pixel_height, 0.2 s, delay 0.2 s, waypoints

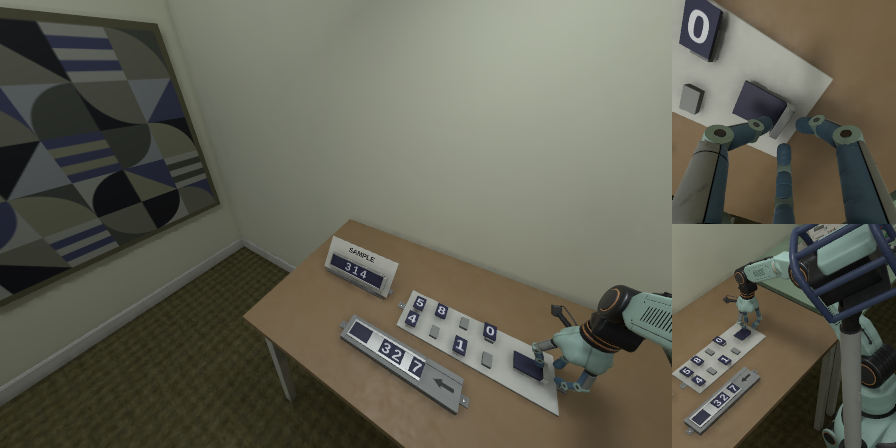R 542 620 241, -3 100 2, 82 3 -57, 31, tips 0 -24 147, 20 12 146, -20 12 146. Base. Camera 676, 0 59 81, 100 0 0

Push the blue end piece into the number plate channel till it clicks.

R549370040500500500501t500499499i500500500m499500500 B500500500
